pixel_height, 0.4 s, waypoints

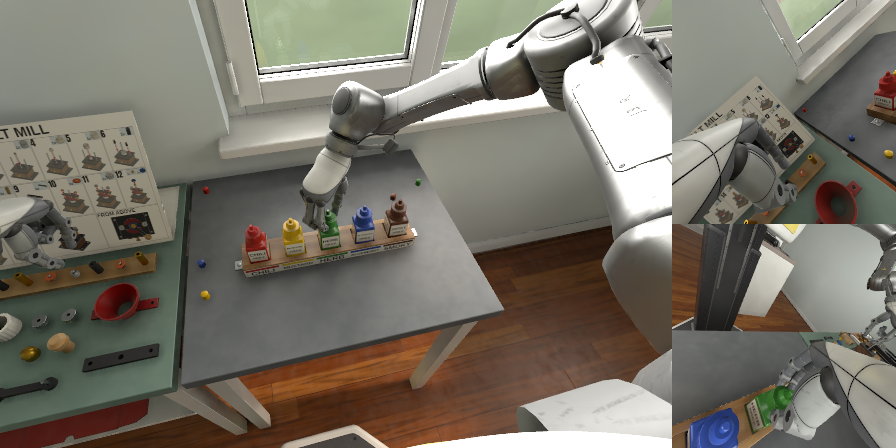R -16 543 453, 1 100 0, -64 1 -77, 26, tips 15 29 134, 26 72 135, 7 71 135, -11 47 60. L -461 465 313, 0 100 0, 2 0 -100, 13, tips 15 -30 134, 17 -71 135, 7 -47 81, -11 -44 72. Base. Head -13 51. Camera 657, 0 78 63, 100 0 0

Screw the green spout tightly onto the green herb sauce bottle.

R328218112500609501485t498521494i498490498m500490497r500499500 L062251192500498499499t500499500i500500500m500500500r500500500 B500500500
